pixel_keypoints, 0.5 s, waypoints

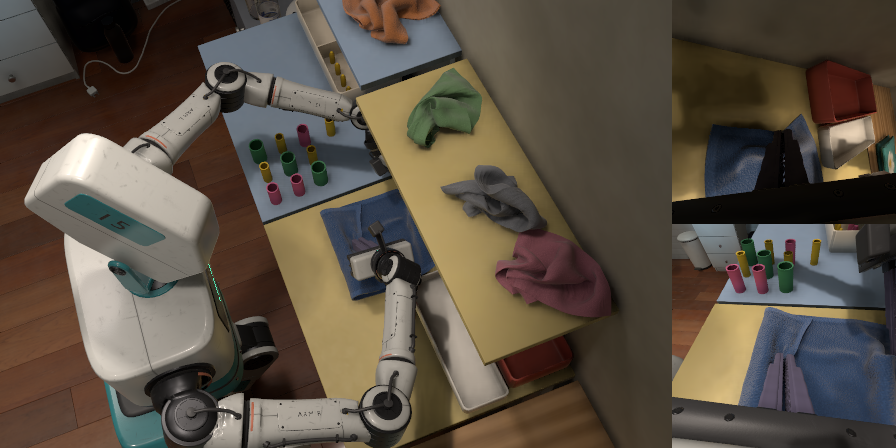R 53 46 1650, -28 -19 94, 94 -27 23, 5. L 194 -36 1662, 51 79 34, 21 28 -94, 3. Base. Camera 1515, -9 -47 -88

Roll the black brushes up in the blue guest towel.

R536550490512530490525524490 L539417469570476480567472475 B500500500
